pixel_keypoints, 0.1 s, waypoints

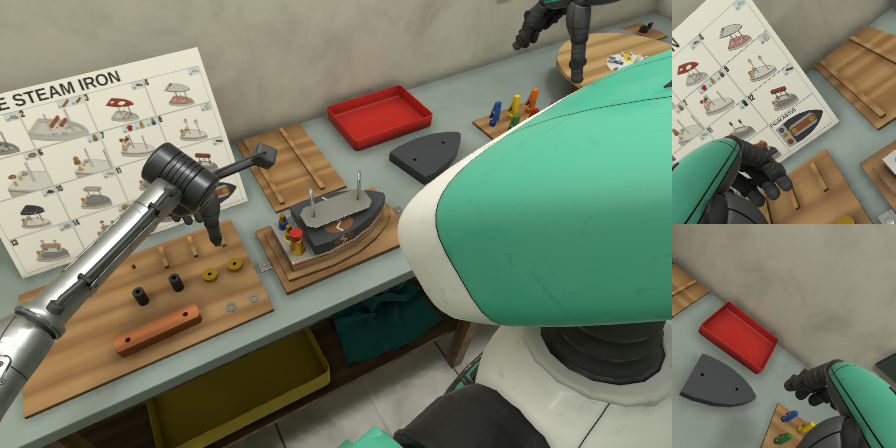R 326 -256 691, 2 66 75, -45 -66 60, 96, tips 15 -12 123, 21 106 124, 4 106 125, -13 107 122, -28 104 102. L -197 3 705, 4 65 76, 46 66 -59, 43, tips 14 -18 124, 21 -76 125, 4 -76 125, -13 -77 122, -27 -79 109. Base. Camera 655, -2 -67 -75

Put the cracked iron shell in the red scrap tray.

R739133500 L413351485434468481417426490t500503500i500495500m500495500r500495500l500495500 B500500500
